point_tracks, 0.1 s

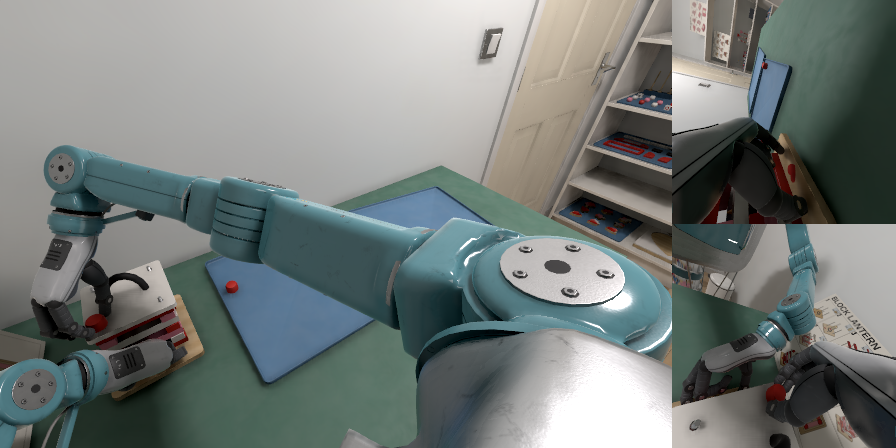R -371 146 493, 0 80 60, -26 58 -77, 21, tips 16 28 124, 23 64 125, 7 65 125. L -312 248 561, -28 43 86, -82 36 -45, 45, tips 10 -6 124, 13 -89 125, 6 -43 73. Base. Head -59 37. Camera 559, 0 -80 -60
0: (50.8, 261.0, 0.422)
1: (103.2, 308.0, 0.509)
2: (80.2, 329.9, 0.477)
3: (0.016, 0.028, 0.124)
4: (0.023, 0.064, 0.125)
5: (0.007, 0.065, 0.125)
10: (138.7, 361.5, 0.458)
11: (134.7, 376.6, 0.546)
12: (174.7, 355.5, 0.575)
13: (0.010, -0.006, 0.124)
14: (0.013, -0.089, 0.125)
15: (0.006, -0.043, 0.073)
base: (0.000, 0.000, 0.000)
head: (-1.028, 0.649)

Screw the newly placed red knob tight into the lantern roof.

0: (51.7, 261.3, 0.423)
1: (100.7, 312.8, 0.504)
2: (85.2, 324.1, 0.487)
3: (0.017, 0.042, 0.120)
4: (0.023, 0.060, 0.124)
5: (0.006, 0.060, 0.123)
10: (140.4, 365.2, 0.463)
11: (135.6, 380.9, 0.550)
12: (175.6, 359.8, 0.580)
13: (0.016, -0.005, 0.124)
14: (0.015, -0.087, 0.126)
15: (0.006, -0.043, 0.072)
head: (-1.025, 0.649)
